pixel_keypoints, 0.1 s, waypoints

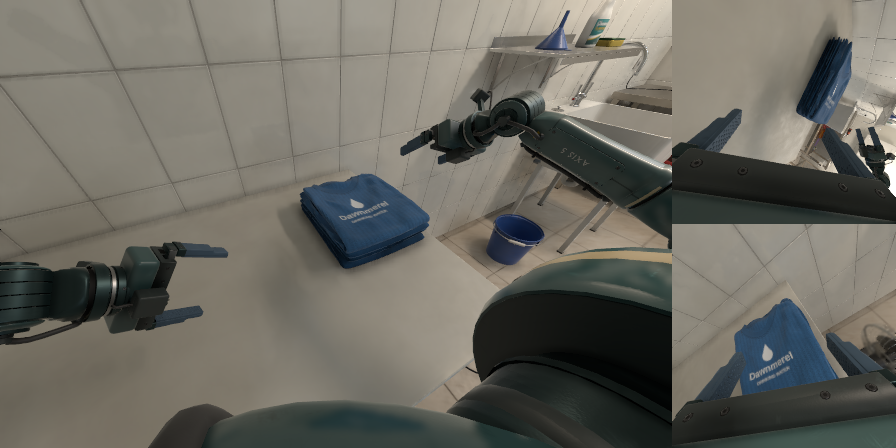R 219 -171 594, -40 7 91, 92 8 40, 110. L -227 103 421, 52 13 85, 43 -89 -13, 110. Base. Head -28 40. Camera 1298, 0 -77 -64

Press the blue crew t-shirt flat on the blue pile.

R629361483565393488606398486 L284597499384540503358631499 B500500500 E503500
